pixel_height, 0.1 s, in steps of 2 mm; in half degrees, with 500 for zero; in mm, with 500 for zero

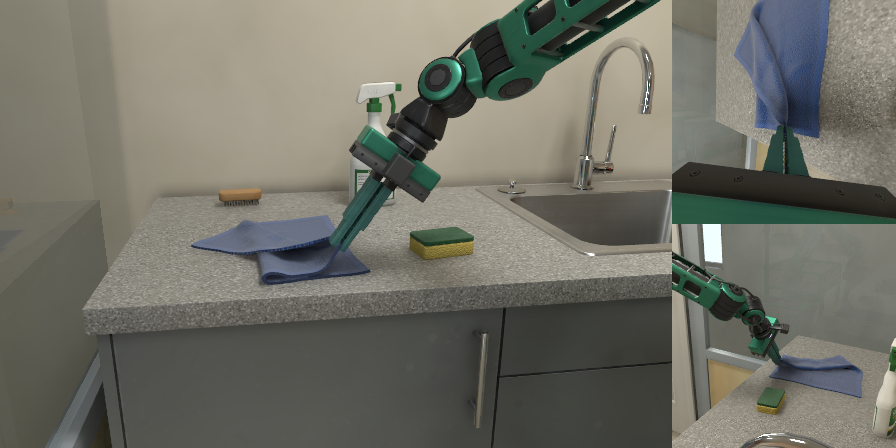R 7 274 813, -56 82 -5, 82 57 8, 4. Camera 1239, 0 29 96, 100 0 0

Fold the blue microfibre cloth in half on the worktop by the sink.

R345240482500500500498
